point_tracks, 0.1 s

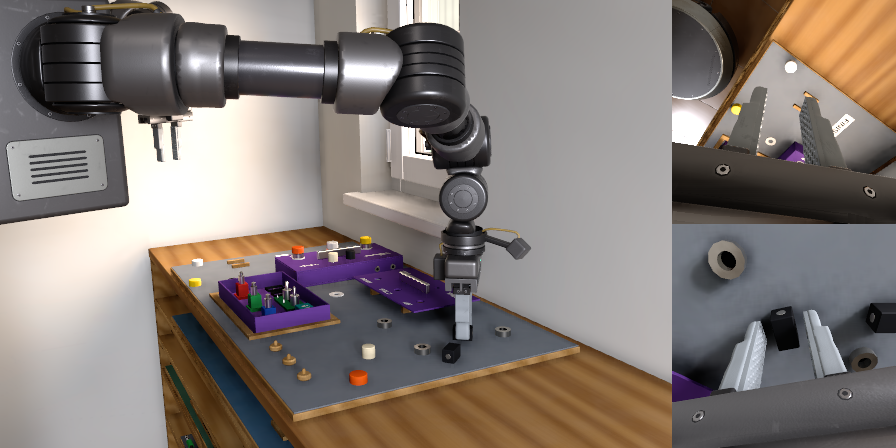R 199 161 1087, 4 98 20, -25 21 -95, 34. L -371 -153 1549, 4 98 21, 68 -17 71, 30. Base. Camera 420, -4 -98 -21
0: (462.8, 251.3, 1.062)
1: (463.9, 320.1, 1.112)
2: (461.2, 332.1, 1.061)
10: (163.4, 99.6, 1.525)
11: (177.5, 153.2, 1.567)
12: (158.3, 155.5, 1.532)
base: (0.000, 0.000, 0.000)

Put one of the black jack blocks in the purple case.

0: (462.2, 251.4, 1.063)
1: (462.6, 323.8, 1.097)
2: (461.6, 328.2, 1.078)
